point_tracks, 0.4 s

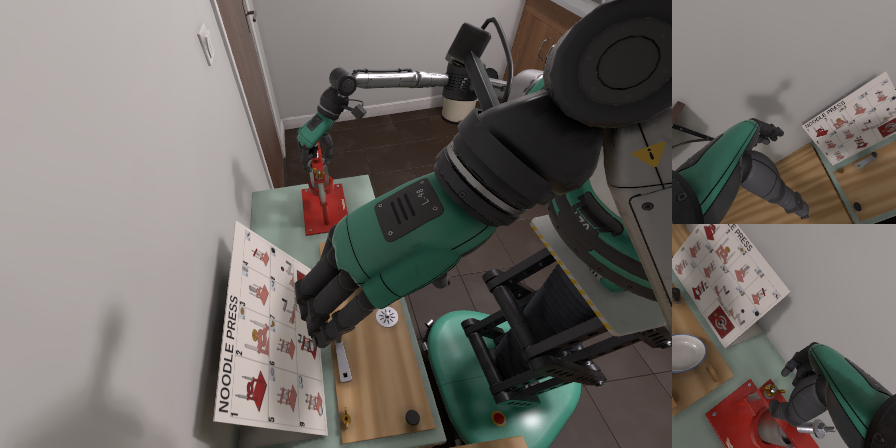R -50 -163 917, 8 65 76, -86 43 -27, 24, tips 15 19 125, 15 74 126, 6 44 74, -10 40 66, -21 39 59. L 39 61 309, 9 65 75, 98 -18 5, 96, tips 15 12 123, 21 -106 124, 4 -106 125, -13 -107 122, -28 -104 102. Base. Camera 837, -9 -65 -75
0: (310.8, 125.6, 0.827)
1: (323.9, 160.5, 0.923)
2: (309.7, 166.7, 0.911)
3: (0.015, 0.019, 0.125)
4: (0.015, 0.074, 0.126)
5: (0.006, 0.044, 0.074)
6: (-0.010, 0.040, 0.066)
7: (-0.021, 0.039, 0.059)
10: (379.2, 196.0, 0.218)
11: (438.5, 277.2, 0.311)
12: (315.4, 301.1, 0.306)
13: (0.015, 0.012, 0.123)
14: (0.021, -0.106, 0.124)
15: (0.004, -0.106, 0.125)
16: (-0.013, -0.107, 0.122)
17: (-0.028, -0.104, 0.102)
base: (0.000, 0.000, 0.000)

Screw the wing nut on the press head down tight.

0: (310.6, 126.3, 0.828)
1: (322.5, 162.4, 0.922)
2: (311.1, 166.0, 0.916)
3: (0.015, 0.027, 0.125)
4: (0.015, 0.066, 0.126)
6: (-0.010, 0.040, 0.065)
7: (-0.021, 0.038, 0.059)
10: (379.7, 195.8, 0.218)
11: (438.8, 277.1, 0.311)
12: (315.8, 301.1, 0.306)
